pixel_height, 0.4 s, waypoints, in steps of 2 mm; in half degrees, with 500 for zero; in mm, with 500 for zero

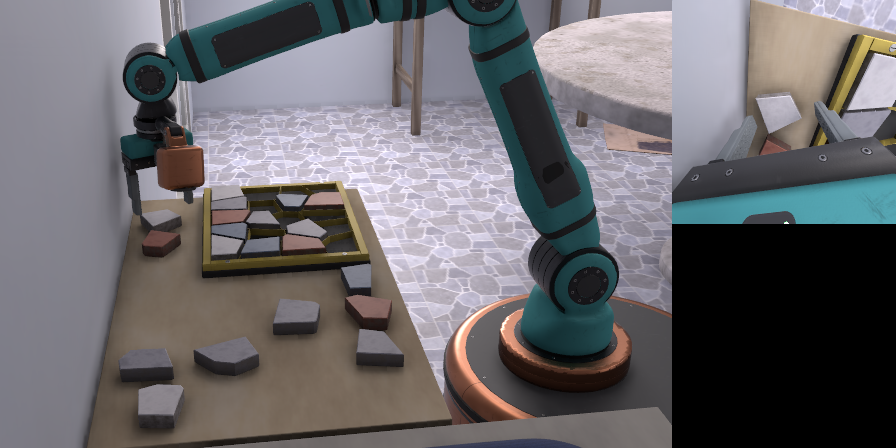R -300 579 1378, 0 100 0, 86 0 52, 82. Camera 1423, 0 41 91, 100 1 0

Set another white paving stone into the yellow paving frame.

R163210414
